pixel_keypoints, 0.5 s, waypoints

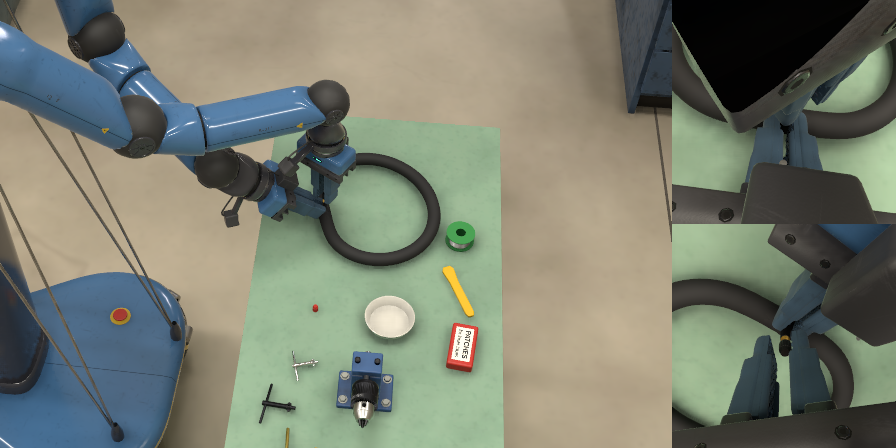R -19 -58 2009, -2 63 78, -81 -47 36, 15. L -38 -31 2039, 74 30 60, 18 77 -61, 8. Base. Camera 1599, 2 -63 -78

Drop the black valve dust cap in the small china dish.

R489381500487461498490439502 L427442500480480501477468499 B500500500
